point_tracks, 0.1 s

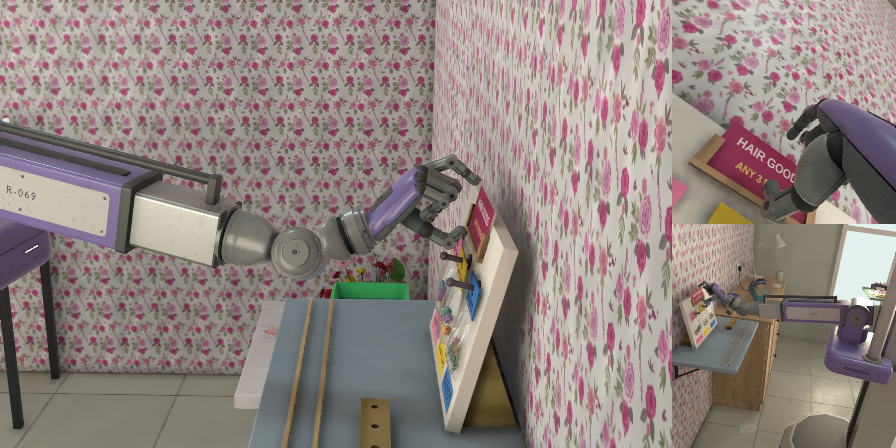R 175 -23 1165, 97 23 6, 24 -93 -27, 30, tips 16 12 113, 15 83 112, 7 32 70, -8 28 65, -17 31 56. Base. Camera 552, 0 -96 -28
0: (380.1, 184.0, 1.157)
1: (464.0, 223.5, 1.172)
2: (474.8, 187.2, 1.158)
3: (0.016, 0.012, 0.113)
4: (0.015, 0.083, 0.112)
5: (0.007, 0.032, 0.070)
6: (-0.008, 0.028, 0.065)
7: (-0.017, 0.031, 0.056)
base: (0.000, 0.000, 0.000)

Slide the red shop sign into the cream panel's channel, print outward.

0: (353.7, 180.8, 1.159)
1: (437.9, 220.4, 1.173)
2: (448.4, 183.5, 1.159)
3: (0.016, 0.013, 0.112)
4: (0.015, 0.084, 0.113)
5: (0.007, 0.034, 0.080)
6: (-0.009, 0.029, 0.071)
7: (-0.017, 0.031, 0.061)
